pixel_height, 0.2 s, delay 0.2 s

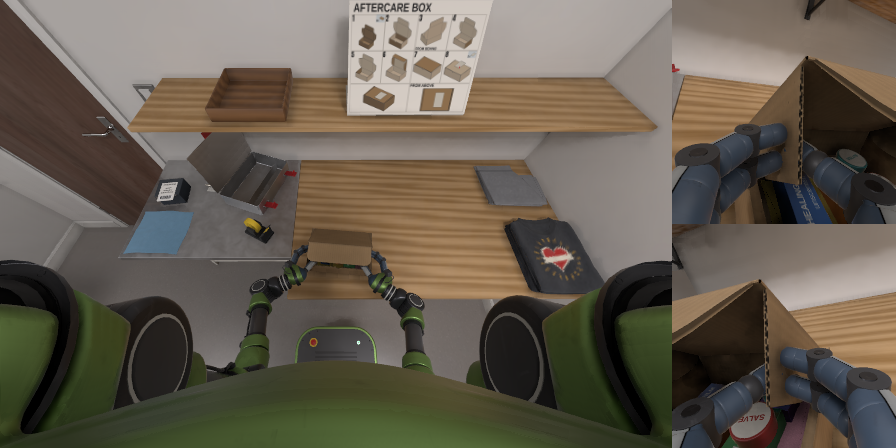R 136 834 338, -26 8 96, 96 15 24, 0, tips 0 -10 144, 12 6 145, -12 7 144. L -105 834 361, 43 8 90, 90 -15 -41, 0, tips 0 9 145, 12 -6 144, -12 -7 145. Base. Head 0 60. Camera 966, 0 87 50, 100 0 0

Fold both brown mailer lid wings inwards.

R369257114510497488500t500520488i500482492m500491497 L308252113512503510500t500478487i500518491m500510496 E499500
